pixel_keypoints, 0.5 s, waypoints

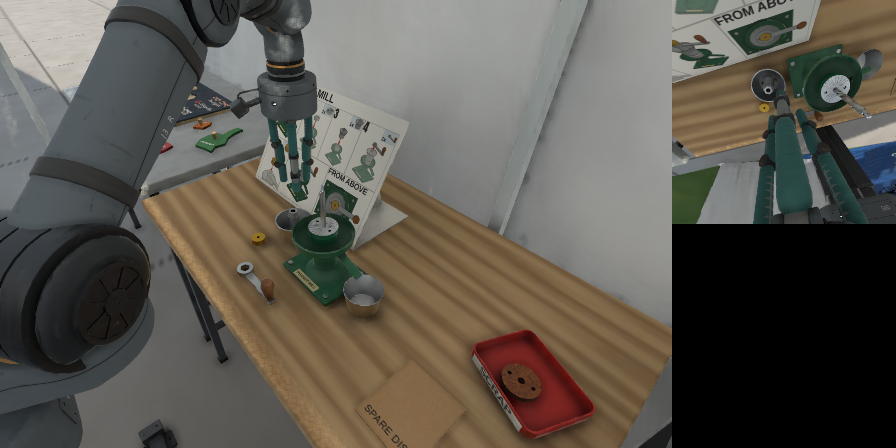R -82 -94 742, 1 78 62, 93 23 -29, 38. Base. Camera 573, -1 -78 -63

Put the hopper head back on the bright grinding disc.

R451397603443467585469469603 B500500500
